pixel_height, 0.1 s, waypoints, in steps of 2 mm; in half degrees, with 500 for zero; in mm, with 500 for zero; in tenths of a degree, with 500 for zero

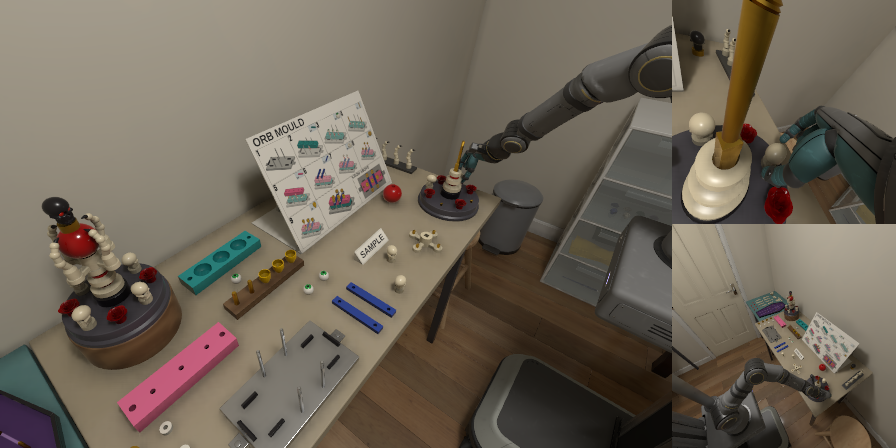R 376 535 876, -31 95 1, 6 1 100, 24, tips 12 14 104, 13 65 105, 6 37 58. Base. Camera 1400, 0 64 77, 100 0 0

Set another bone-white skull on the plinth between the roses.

R460174433500500500501t500500500i500501500m500500503 B500500500
